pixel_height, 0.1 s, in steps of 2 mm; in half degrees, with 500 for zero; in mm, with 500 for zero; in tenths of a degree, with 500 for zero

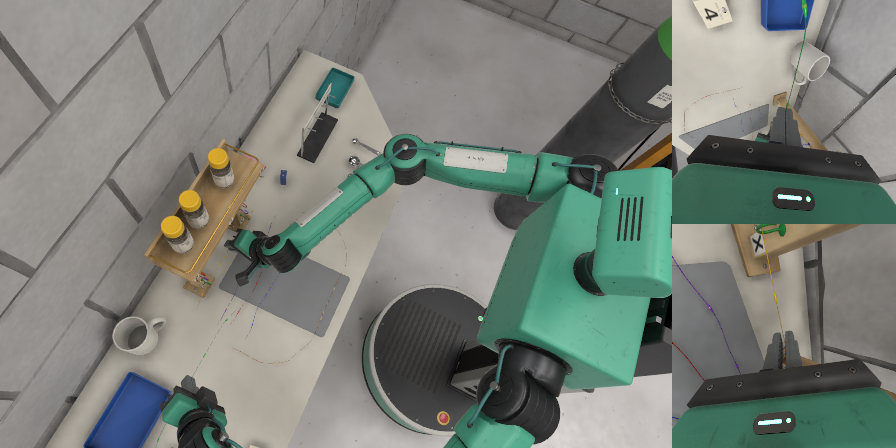R -172 1139 407, -67 68 31, -61 -74 28, 6. L -208 986 54, -34 74 59, -72 -60 34, 0. Base. Camera 2044, 9 92 39, 100 -9 0

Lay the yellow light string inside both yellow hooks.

R230245452500500500497 L187383529500500500503 B500500500
